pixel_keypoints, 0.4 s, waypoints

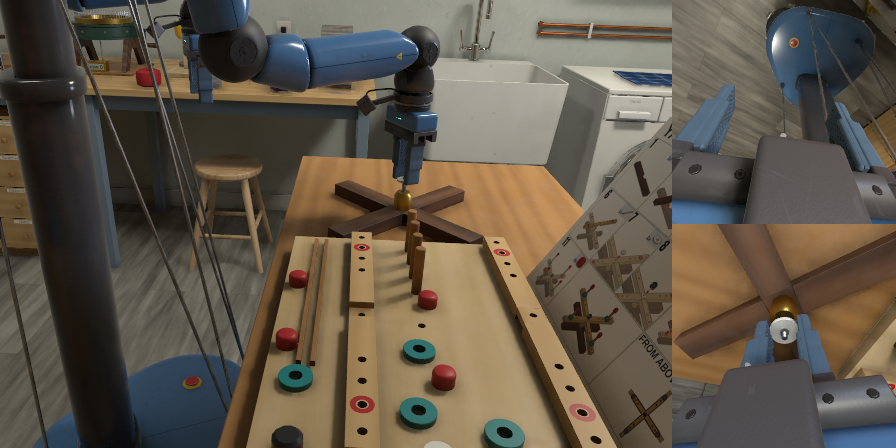R 129 -91 1037, -4 91 41, 45 38 -80, 27. L -292 -285 1219, -3 91 42, 39 40 -83, 94. Base. Camera 438, 3 -91 -42

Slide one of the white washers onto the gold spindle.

R573335503564428492570433513 L361216500370311500360295500 B500500500
